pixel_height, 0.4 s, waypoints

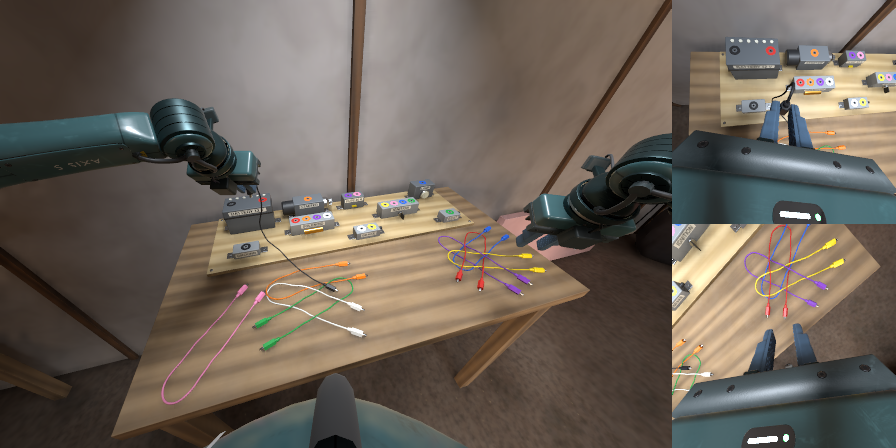R 383 296 322, 11 91 41, 97 0 -26, 26. L -200 245 446, 1 76 65, 100 0 -1, 13. Base. Head 0 38. Camera 510, 0 62 79, 100 0 0

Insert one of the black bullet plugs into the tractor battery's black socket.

R531241214 L234178246493500500487 B500500500 E503499
